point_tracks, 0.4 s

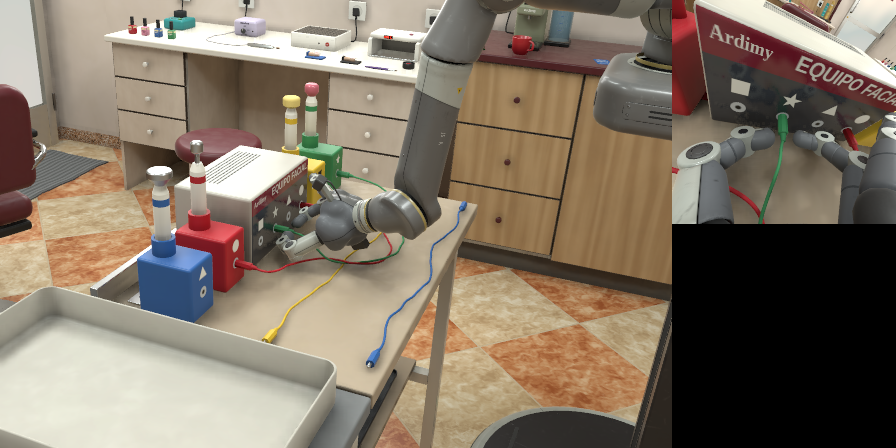R -88 12 1400, -77 14 62, 41 -64 65, 21, tips 0 -23 158, 30 124 158, 0 21 160, -30 124 158. Camera 651, 5 -91 -42
0: (337.3, 220.6, 1.325)
1: (284.1, 236.2, 1.386)
2: (293.8, 222.5, 1.413)
3: (0.000, -0.023, 0.158)
4: (0.030, 0.124, 0.158)
5: (0.000, 0.021, 0.160)
6: (-0.030, 0.124, 0.158)

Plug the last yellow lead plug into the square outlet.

0: (351.8, 201.7, 1.276)
1: (296.3, 231.2, 1.324)
2: (302.5, 216.1, 1.355)
3: (0.000, -0.025, 0.158)
4: (0.030, 0.125, 0.157)
5: (0.000, 0.022, 0.160)
6: (-0.030, 0.125, 0.157)
